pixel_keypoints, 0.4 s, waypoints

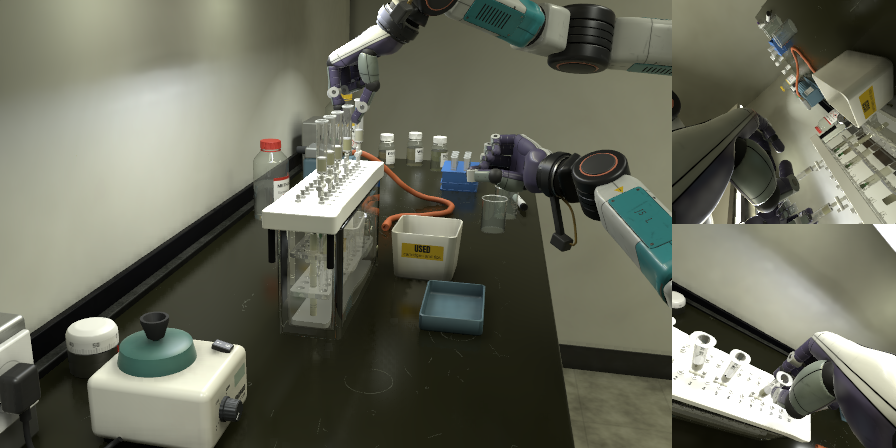R 21 -167 1066, -5 97 26, -91 -15 39, 5, tips 15 37 122, 24 61 123, 6 53 122, -8 29 67, -17 30 60. L 197 -83 1076, -96 -9 26, -28 28 -92, 0, tips 17 -34 104, 19 -62 105, 7 -36 87, -9 -32 78, -18 -32 70. Camera 441, 1 -96 -29

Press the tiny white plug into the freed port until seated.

R517211499519334500506332499t501506498i499496499m500500500r500500499l501500501 L707426500626421499628416502t500500500i500500500m500500500r500500499l501500500
